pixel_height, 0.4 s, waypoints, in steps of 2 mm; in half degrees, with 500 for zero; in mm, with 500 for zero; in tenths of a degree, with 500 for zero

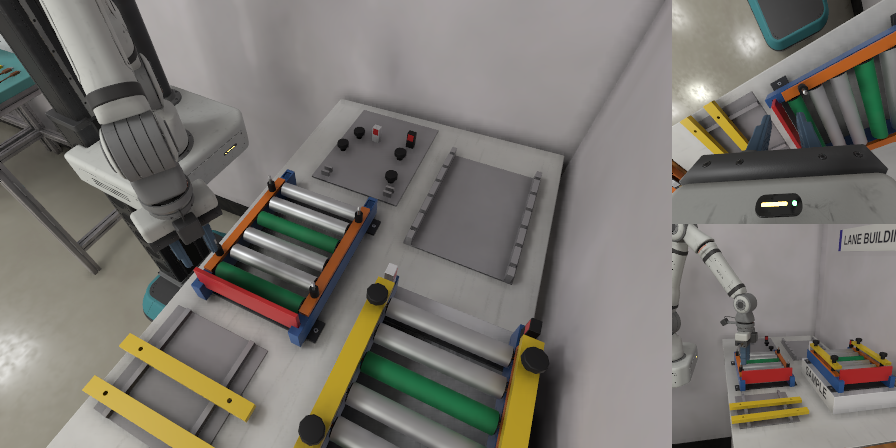R -244 511 362, 0 100 1, 77 0 64, 36. Base. Camera 1501, -2 78 63, 100 3 0

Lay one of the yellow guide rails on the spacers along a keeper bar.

R172348470499461500500 B500500500
